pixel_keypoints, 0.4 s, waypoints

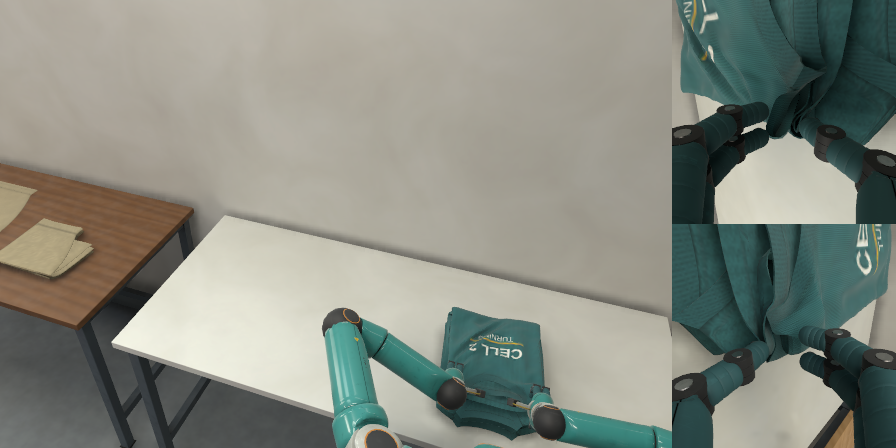R 529 479 1410, 22 15 96, 24 -97 10, 23, tips 0 -20 146, 12 19 146, -12 20 147. L 320 433 1468, 22 15 96, -24 97 -10, 23, tips 0 21 145, 12 -19 146, -12 -19 146. Base. Camera 1319, 2 -80 -60

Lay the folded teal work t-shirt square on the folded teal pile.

R703787488695785489697765489t500500500i500500500m500499500 L613747489612747490614732489t500494498i500505499m500504499 B500500500
